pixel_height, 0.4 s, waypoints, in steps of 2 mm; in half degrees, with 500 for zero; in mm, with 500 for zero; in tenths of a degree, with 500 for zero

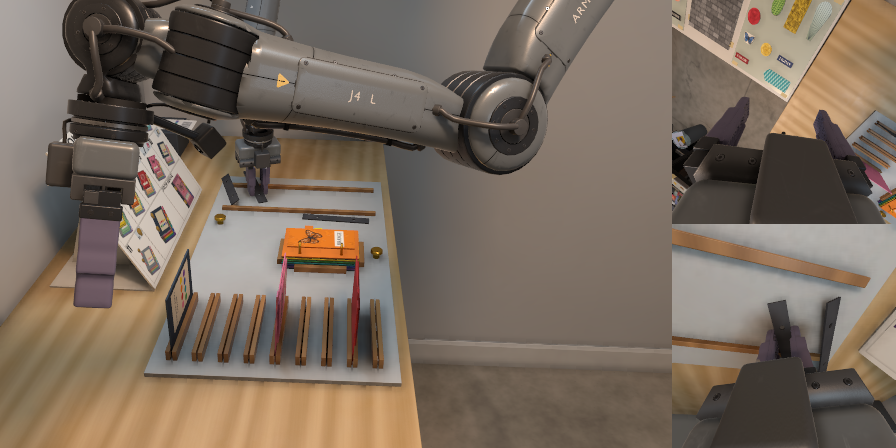R -162 652 1356, -4 99 9, -93 0 -36, 21. L -201 319 472, -11 93 -36, -30 31 90, 94. Base. Camera 1496, 2 48 88, 100 -4 0

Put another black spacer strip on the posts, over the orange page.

R261176445499523500479 B500500500
